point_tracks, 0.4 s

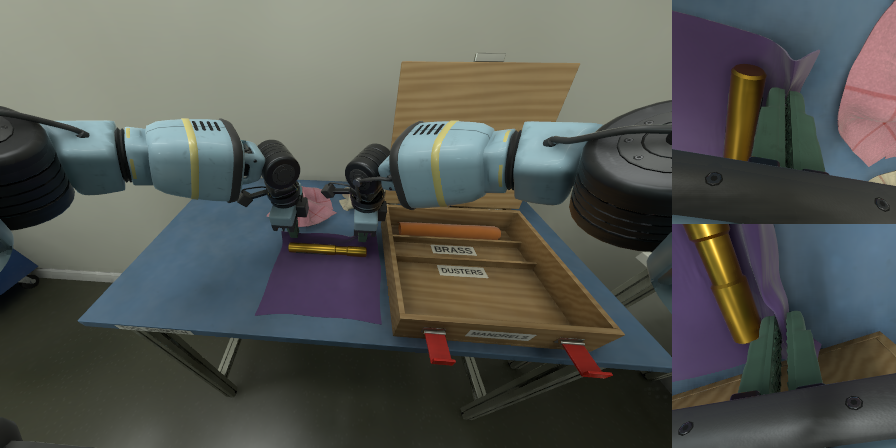R 68 28 571, 3 61 79, 9 -79 61, 7. L -108 20 580, 1 63 78, 10 -78 62, 2. Base. Head 5 42. Camera 451, 0 -74 -67
0: (365.2, 201.6, 0.477)
1: (361.5, 238.4, 0.563)
2: (361.6, 229.8, 0.579)
10: (284.6, 197.5, 0.486)
11: (294.2, 227.4, 0.587)
12: (292.4, 234.1, 0.573)
base: (0.000, 0.000, 0.000)
head: (0.086, 0.732)

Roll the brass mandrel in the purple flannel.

0: (365.8, 215.5, 0.444)
1: (361.9, 244.4, 0.544)
2: (362.2, 234.9, 0.556)
10: (278.9, 211.1, 0.451)
11: (291.6, 232.5, 0.562)
12: (290.1, 239.9, 0.552)
head: (0.084, 0.732)
